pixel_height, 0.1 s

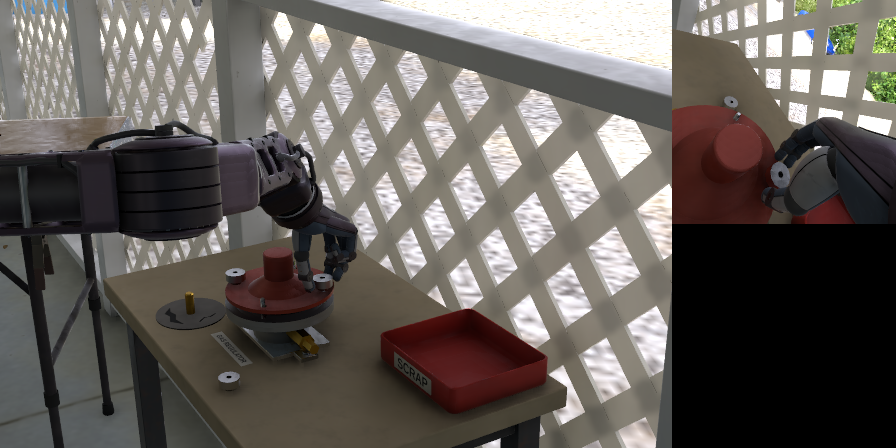R -33 524 1160, 1 100 0, 64 0 77, 31, tips 13 18 105, 20 61 106, 5 61 105, -8 34 55, -18 33 50. Base. Camera 613, -1 36 93, 100 3 0

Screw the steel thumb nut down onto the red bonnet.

R308274090500500500499t500500500i500500500m500501500r500500500l501500500 B500500500
